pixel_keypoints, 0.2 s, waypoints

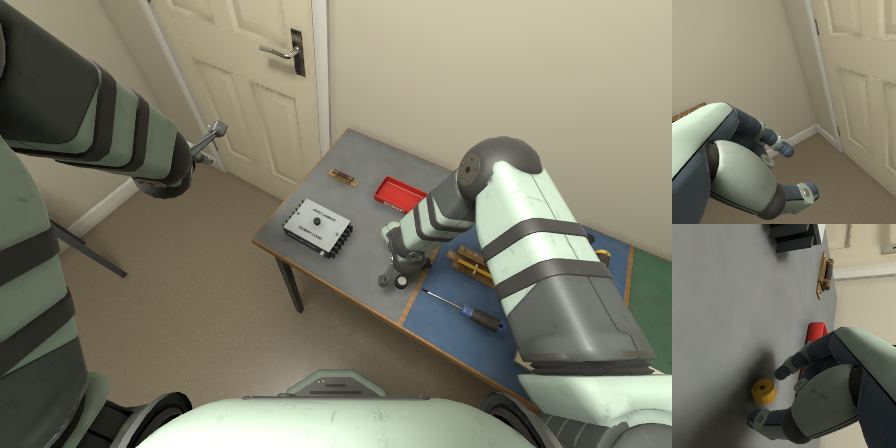R 170 49 823, 43 25 87, -48 -75 45, 21, tips 13 16 105, 13 62 105, 6 37 63, -8 34 56. L -262 -135 573, 19 -1 98, 81 57 -15, 18, tips 13 -18 105, 13 -61 106, 6 -37 62, -9 -34 55. Base. Head 0 58. Camera 746, 0 -53 -85

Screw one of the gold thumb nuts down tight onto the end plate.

R543516508564532503557518499t500499500i500500500m500500500r500500500 L314368500372403499355385501t500500500i500499500m500500500r500500500 E499499
